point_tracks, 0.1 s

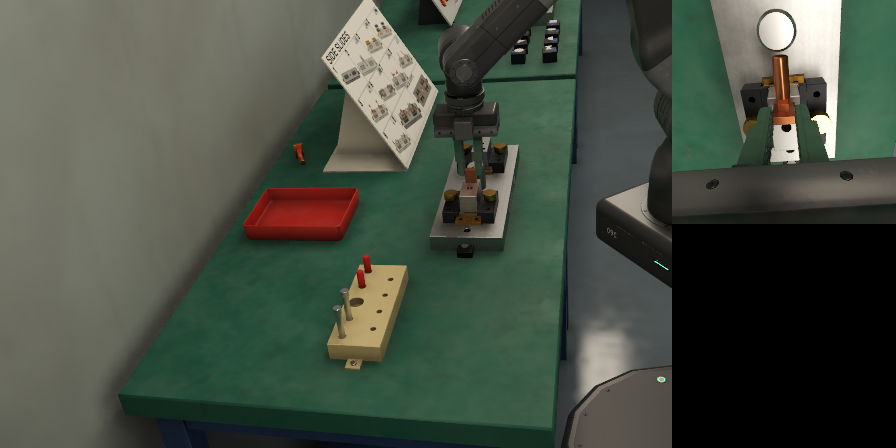R 246 -103 1527, 15 85 51, 95 1 -30, 19. Base. Camera 830, -15 -85 -51
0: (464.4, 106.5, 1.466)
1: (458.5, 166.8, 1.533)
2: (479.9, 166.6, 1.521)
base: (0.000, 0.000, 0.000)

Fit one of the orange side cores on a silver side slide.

0: (464.5, 107.5, 1.467)
1: (463.8, 167.6, 1.531)
2: (474.7, 167.5, 1.525)
